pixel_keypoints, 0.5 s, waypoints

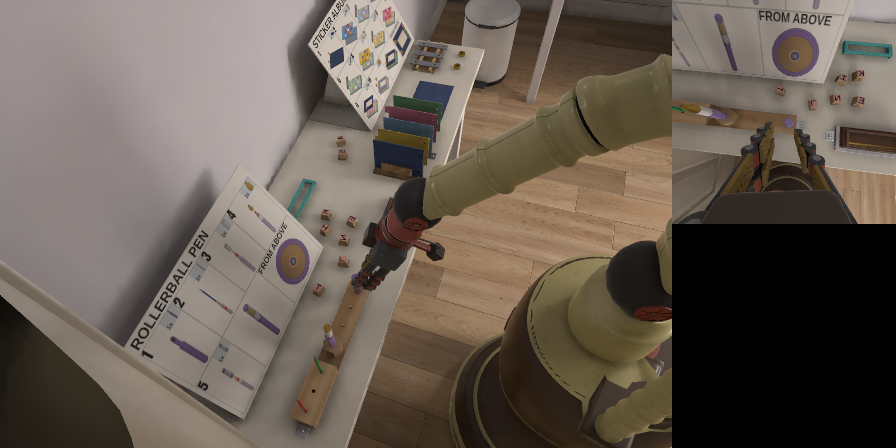R 62 99 989, -24 47 85, 22 -82 52, 32. Camera 997, -11 -55 -83

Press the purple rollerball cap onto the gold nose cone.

R546545546522594542527561540
